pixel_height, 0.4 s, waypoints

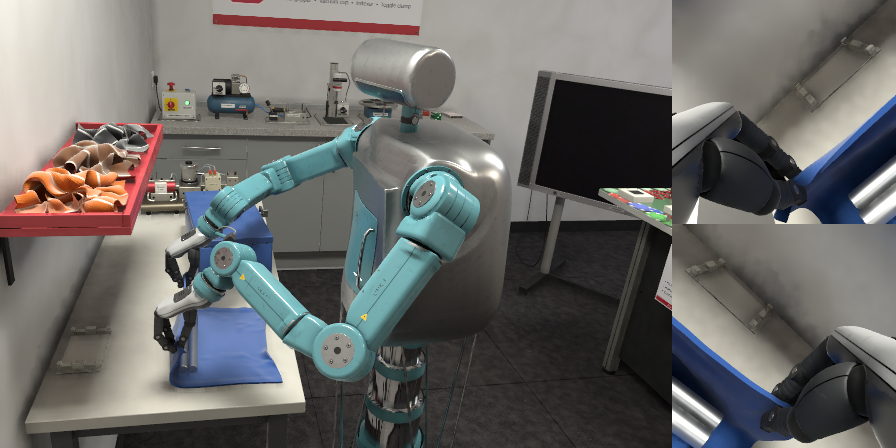R -327 674 1250, -4 100 -1, -98 -4 -19, 0, tips 15 37 126, 20 51 126, 3 50 125. L -277 674 990, -4 100 0, 98 4 19, 0, tips 15 -39 125, 22 -53 126, 4 -52 126. Base. Camera 768, 2 37 93, 100 -6 0

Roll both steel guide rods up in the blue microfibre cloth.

R184281094499500502500t502522493i499485494m501495497 L178342094500500501500t502480493i499513495m500506497 B500500500
